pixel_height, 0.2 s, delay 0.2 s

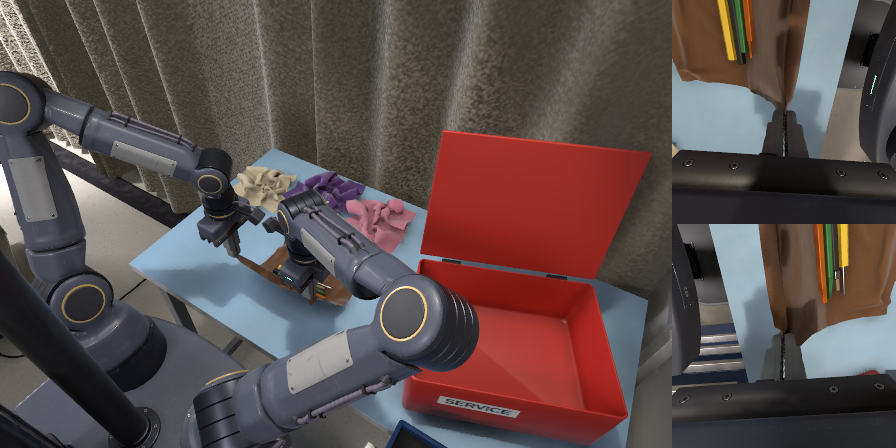R -54 726 512, 0 100 0, 54 0 84, 2. L -229 726 624, 0 100 0, -54 0 -84, 2. Base. Camera 868, 0 72 70, 100 0 0

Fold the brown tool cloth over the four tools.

R309289147500500500498 L233247147500500500498 B500500500
